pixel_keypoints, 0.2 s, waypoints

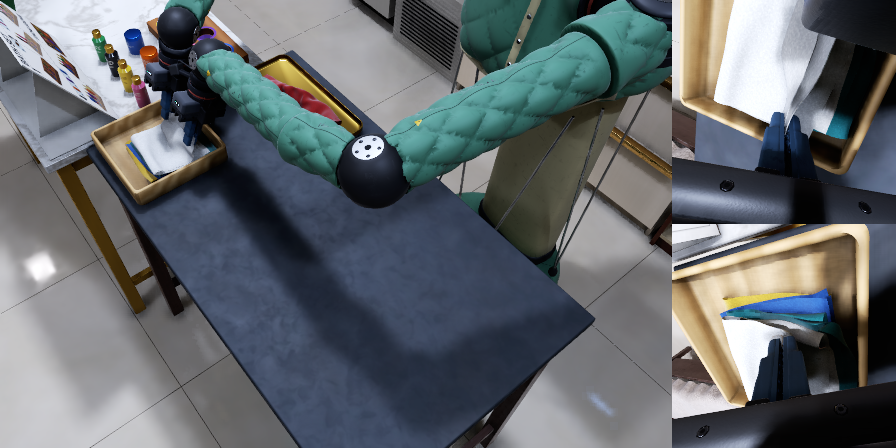R -395 -260 1453, -27 78 57, 73 -22 64, 2. L -329 -192 1399, -36 69 63, 72 -23 65, 2. Base. Camera 1104, 0 -58 -81

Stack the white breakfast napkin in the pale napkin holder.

R340265504331335505336335502 L368309504361372505350375502 B500500500
